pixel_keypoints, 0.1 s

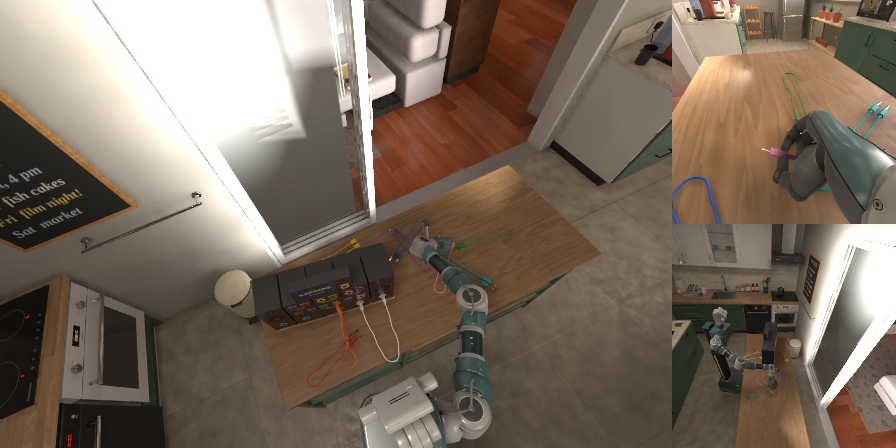R 496 72 1452, 20 -7 98, 98 5 -20, 1, tips 17 34 106, 19 55 109, 7 46 62, -10 43 56, -22 42 51. Base. Camera 2213, -14 -52 -84

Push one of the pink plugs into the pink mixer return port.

R608520469603513471605513473t500507496i501491495m500500500r500499500l501500500 B500500500
